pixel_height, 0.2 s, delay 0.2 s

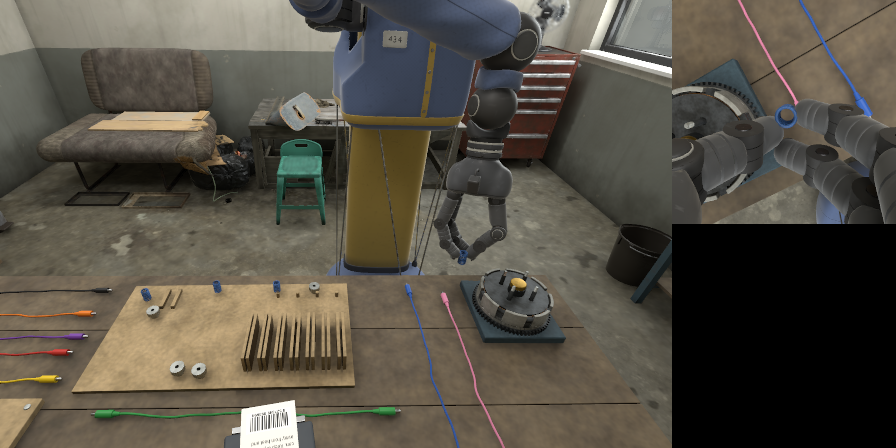R 261 422 533, -3 96 -26, -85 11 52, 0, tips 0 -12 176, 15 16 178, -15 4 175. Base. Camera 579, 1 57 82, 100 -1 0

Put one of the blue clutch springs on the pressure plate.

R514244162500507500500t500507497i500491497m500500500 B500500500
